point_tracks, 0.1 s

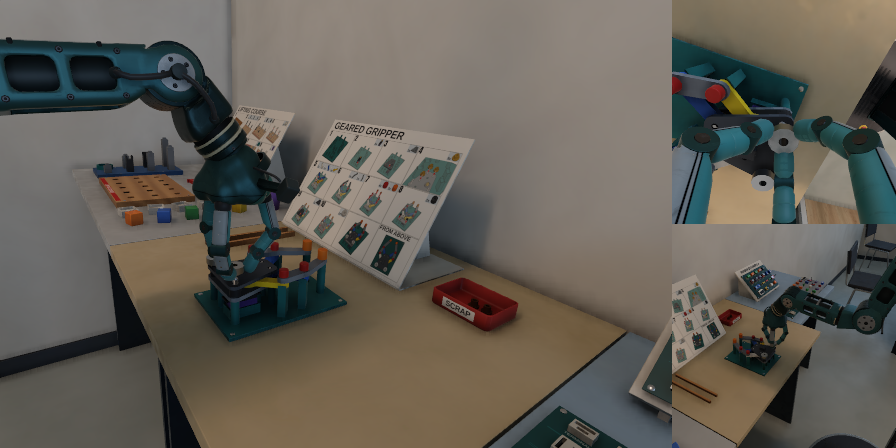R -138 55 529, -8 95 31, -90 7 -43, 21, tips 0 -19 151, 16 9 152, -16 9 152. Base. Camera 318, 7 -95 -31
0: (232.9, 176.0, 0.492)
1: (248.1, 261.6, 0.538)
2: (217.8, 265.0, 0.520)
3: (0.000, -0.019, 0.151)
4: (0.016, 0.009, 0.152)
5: (-0.016, 0.009, 0.152)
base: (0.000, 0.000, 0.000)

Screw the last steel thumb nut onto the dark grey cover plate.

0: (233.8, 178.4, 0.494)
1: (243.5, 264.1, 0.536)
2: (224.2, 266.3, 0.525)
3: (0.000, -0.005, 0.145)
4: (-0.001, -0.001, 0.142)
5: (0.002, -0.001, 0.142)
